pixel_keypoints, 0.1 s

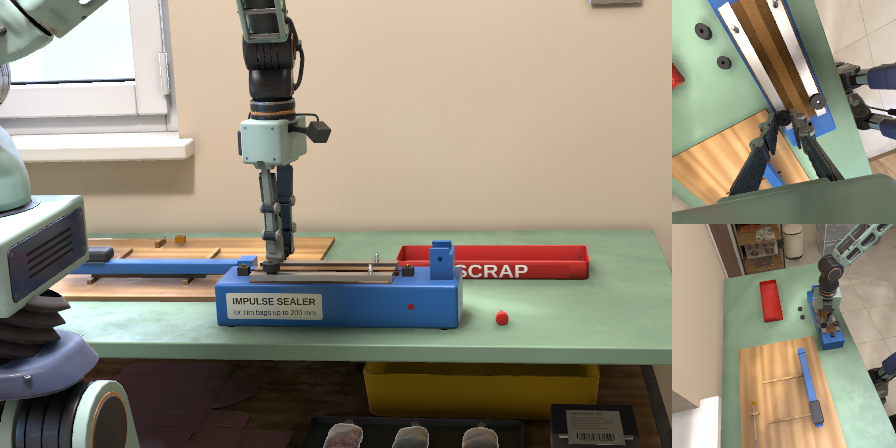R -81 27 1615, 4 97 23, -38 23 -90, 22. Base. Camera 504, -5 -97 -23

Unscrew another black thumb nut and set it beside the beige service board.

R440403499443521498444529501 B500500500
